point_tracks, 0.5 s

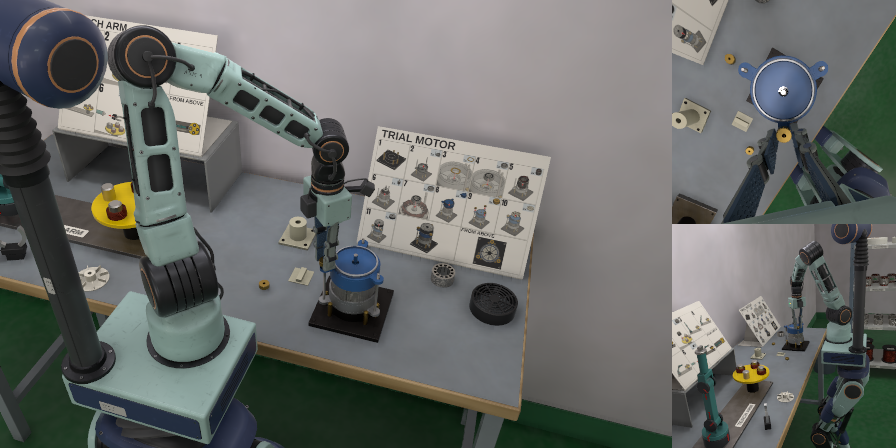R -23 68 1322, -3 77 63, 47 57 -67, 23. Base. Camera 1057, 3 -78 -63
0: (325.7, 210.2, 1.246)
1: (319.6, 249.1, 1.337)
2: (329.0, 261.6, 1.308)
base: (0.000, 0.000, 0.000)

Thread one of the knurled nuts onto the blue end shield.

0: (325.6, 209.9, 1.245)
1: (329.4, 250.9, 1.332)
2: (319.9, 259.3, 1.311)
